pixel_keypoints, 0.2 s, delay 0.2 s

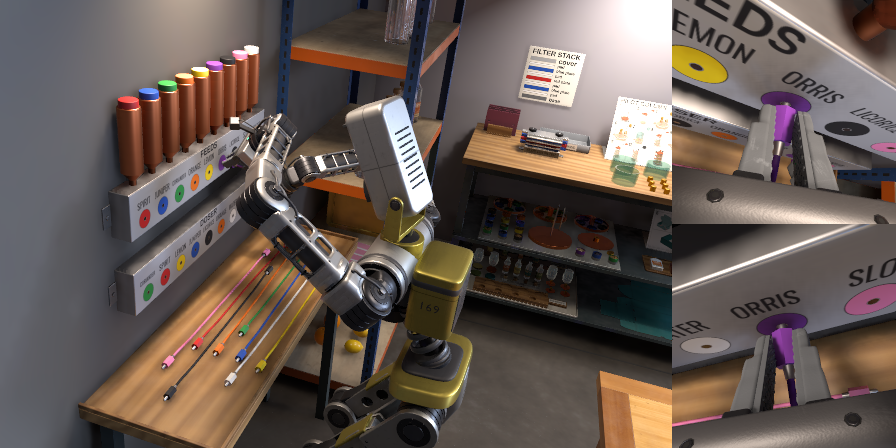R -247 -60 1877, -79 45 41, 30 -31 90, 15. L -276 -166 1660, -69 29 66, 30 -72 63, 15. Base. Camera 1038, 10 -88 -46

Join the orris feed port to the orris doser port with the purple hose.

R445439501413469504416466497 L419373512390399501386405505 B500500500
